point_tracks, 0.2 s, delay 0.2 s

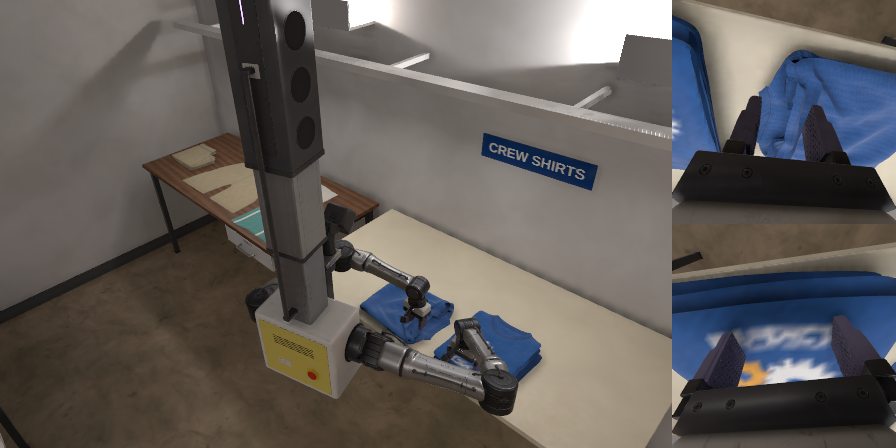R 471 511 1817, 7 83 55, -72 -34 60, 94. L 318 384 1938, 7 83 56, -68 -37 63, 46. Base. Camera 1529, -7 -83 -55
0: (464.8, 338.4, 1.751)
1: (476.0, 369.1, 1.783)
2: (449.0, 353.4, 1.851)
10: (416.4, 297.9, 1.871)
11: (409.2, 316.4, 1.959)
12: (422.3, 324.6, 1.917)
base: (0.000, 0.000, 0.000)

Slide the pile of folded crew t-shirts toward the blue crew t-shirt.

0: (463.1, 338.6, 1.753)
1: (474.3, 369.2, 1.786)
2: (447.3, 353.5, 1.854)
10: (416.2, 297.9, 1.871)
11: (409.0, 316.4, 1.959)
12: (422.1, 324.7, 1.917)
